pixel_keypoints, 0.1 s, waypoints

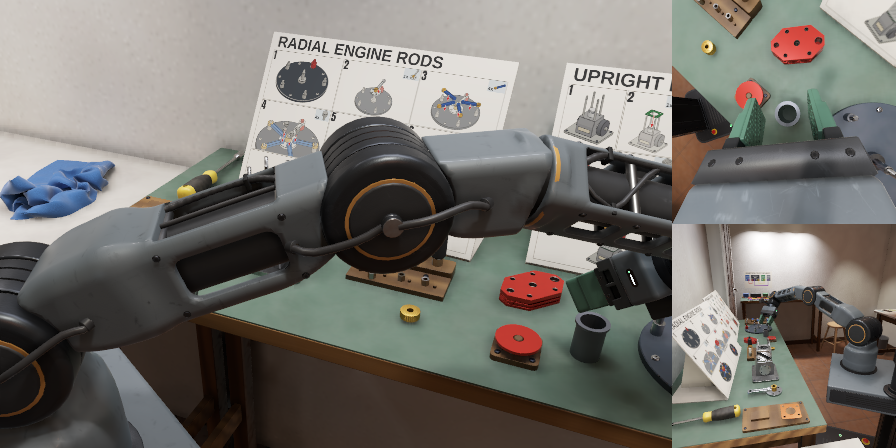R 301 70 700, -35 33 88, 88 -21 43, 54. Base. Camera 488, 2 -88 -48

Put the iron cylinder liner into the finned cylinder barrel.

R840585528 B500500500
